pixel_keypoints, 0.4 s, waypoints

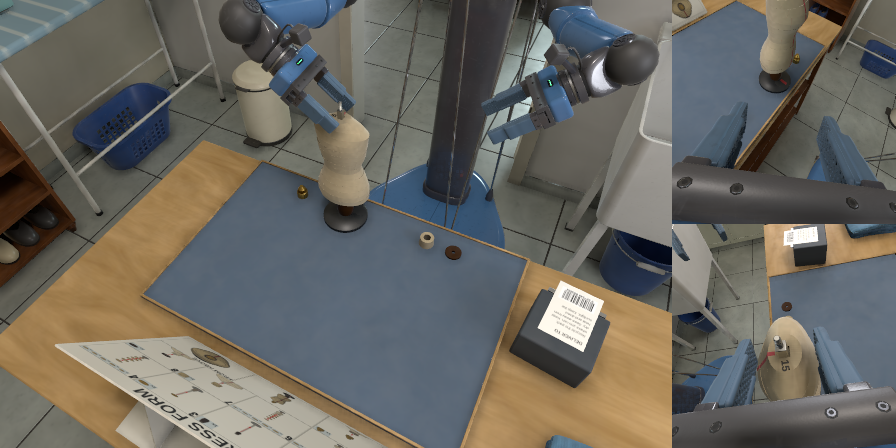R 5 -198 834, 73 64 23, -46 71 -53, 57. L 286 -187 848, -81 32 49, 6 -78 62, 70. Base. Camera 821, -5 -62 -78

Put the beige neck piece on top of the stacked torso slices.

R425234503486291502464326502 L701360519634383508637418529 B500500500
